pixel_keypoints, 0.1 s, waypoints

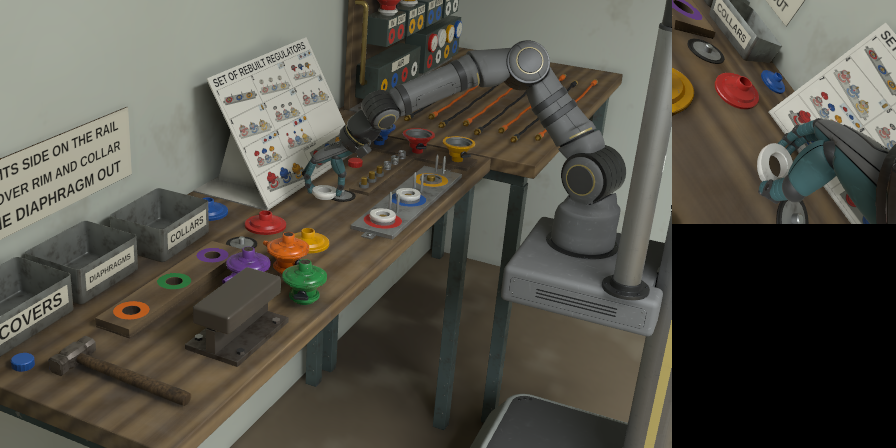R -23 -74 2046, -4 91 42, -95 -16 25, 46, tips 13 10 104, 20 69 105, 5 69 105. Base. Camera 850, 4 -90 -42

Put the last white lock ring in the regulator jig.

R511350509521431510498425509t501519497i499490499m500489498 B500499500
